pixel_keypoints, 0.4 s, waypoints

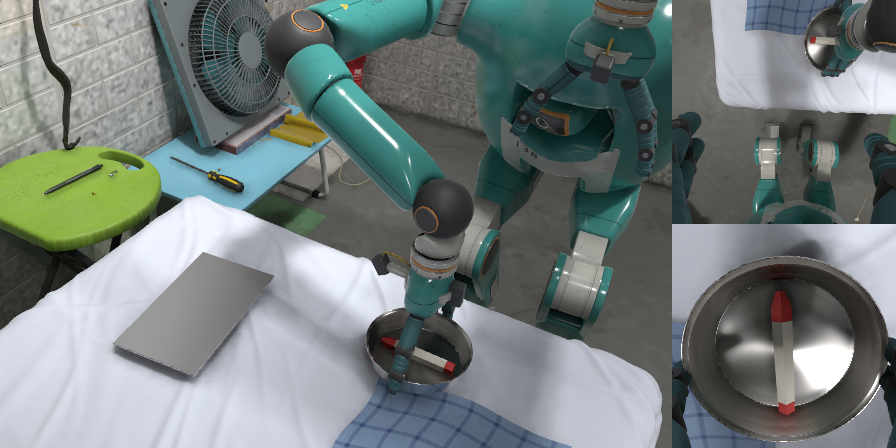R 116 172 934, -5 81 58, 48 -49 72, 126, tips 0 -79 142, 12 80 142, -12 81 142. L 290 -97 789, -6 81 59, -87 -33 36, 126, tips 0 75 145, 12 -74 147, -12 -74 147. Camera 718, 6 -81 -59

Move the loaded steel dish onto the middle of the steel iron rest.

R541555536t500532508i500475508m500471509 L773229500
